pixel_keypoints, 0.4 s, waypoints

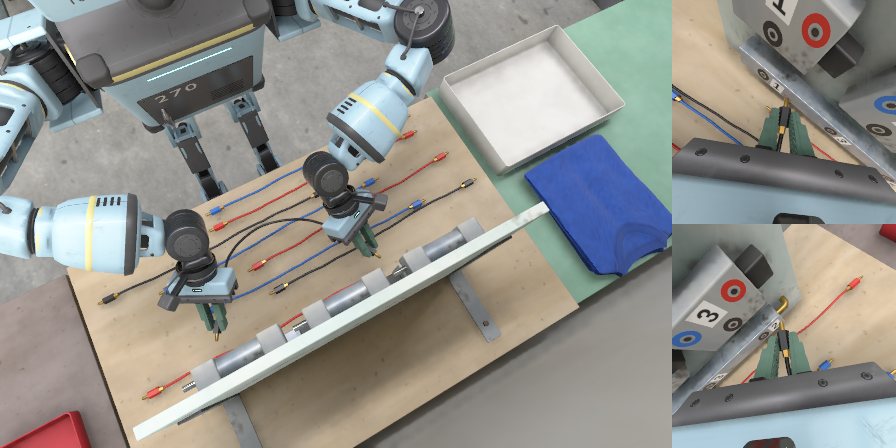R -234 194 805, 9 84 53, -99 3 12, 15. L 70 50 879, 43 68 59, -57 71 -40, 15. Base. Camera 1853, 3 -30 -95

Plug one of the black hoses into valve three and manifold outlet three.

R363576500399638503390643499 L483508556495575547502568539 B500500500
